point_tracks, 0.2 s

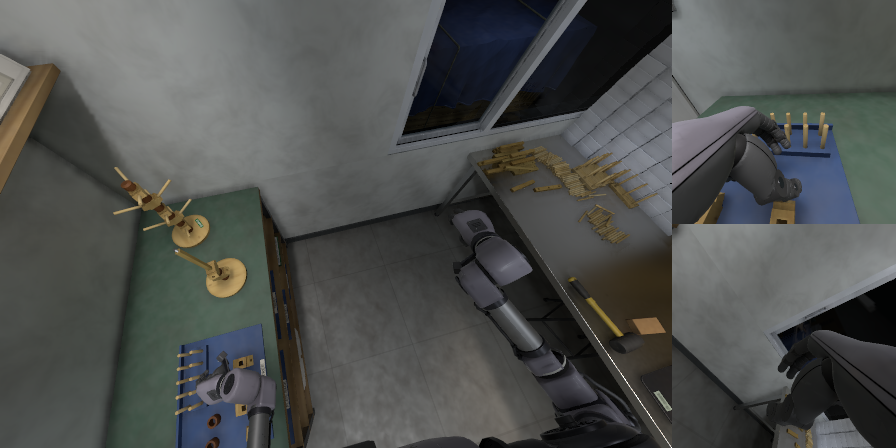R 371 20 676, 34 17 93, -27 -93 26, 43, tips 15 18 124, 23 76 125, 5 76 125, -11 40 66, -27 38 59. L -396 477 737, -30 5 95, 78 -56 28, 43, tips 15 -17 124, 23 -76 125, 5 -76 125, -11 -40 66, -27 -38 59. Base. Camera 985, 0 -44 -90
0: (466.2, 223.0, 0.564)
1: (462.5, 239.5, 0.667)
2: (453.8, 219.9, 0.684)
3: (0.015, 0.018, 0.124)
4: (0.023, 0.076, 0.125)
5: (0.005, 0.076, 0.125)
6: (-0.011, 0.040, 0.066)
7: (-0.027, 0.038, 0.059)
10: (205.7, 392.2, 0.623)
11: (223.7, 360.8, 0.746)
12: (205.7, 374.9, 0.729)
13: (0.015, -0.017, 0.124)
14: (0.023, -0.076, 0.125)
15: (0.005, -0.076, 0.125)
16: (-0.011, -0.040, 0.066)
17: (-0.027, -0.038, 0.059)
base: (0.000, 0.000, 0.000)

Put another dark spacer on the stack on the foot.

0: (466.2, 223.0, 0.564)
1: (462.4, 239.5, 0.667)
2: (453.8, 219.9, 0.684)
6: (-0.011, 0.041, 0.065)
10: (209.3, 414.9, 0.615)
11: (226.1, 379.8, 0.738)
12: (208.3, 395.3, 0.719)
16: (-0.012, -0.040, 0.065)
